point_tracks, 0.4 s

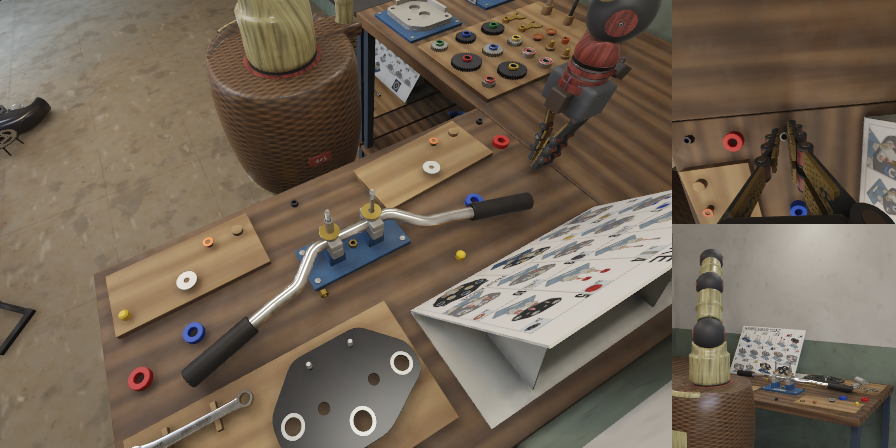R 418 -141 722, 6 57 82, 42 73 -54, 11. Camera 1422, -7 -57 -82
0: (567.4, 104.3, 0.624)
1: (533.9, 149.3, 0.731)
2: (545.1, 158.8, 0.714)

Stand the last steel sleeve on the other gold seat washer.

0: (555.4, 96.4, 0.587)
1: (523.9, 146.7, 0.690)
2: (531.3, 153.0, 0.680)
